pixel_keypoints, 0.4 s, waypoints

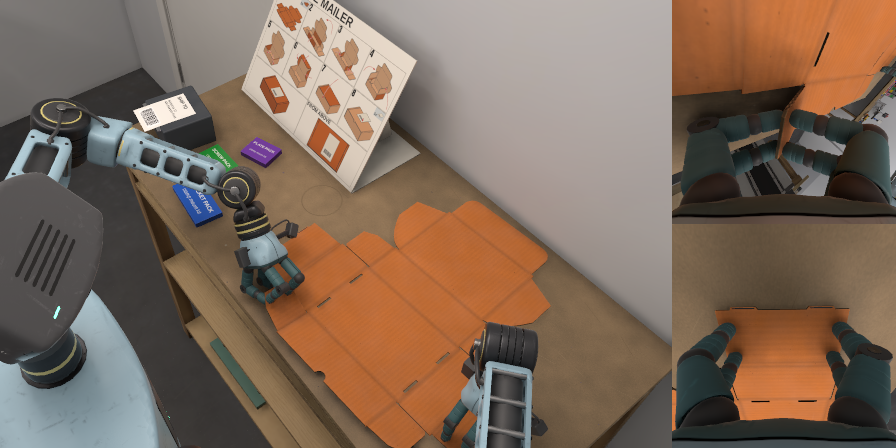R 228 308 1044, 1 64 77, -75 51 -42, 100, tips 19 -58 131, 19 58 131, -19 58 131, -19 -58 131. L -100 143 1175, 30 94 19, 68 -6 -73, 1, tips 19 12 106, 19 -6 104, -19 -10 107, -19 6 104. Base. Camera 1018, 0 -64 -77

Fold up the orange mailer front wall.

R654745509663764505619827512t500502501i500495501m500493502r500509503 L438513514457612498444615493t500501501i500499502m500500500r500502502 B500500500
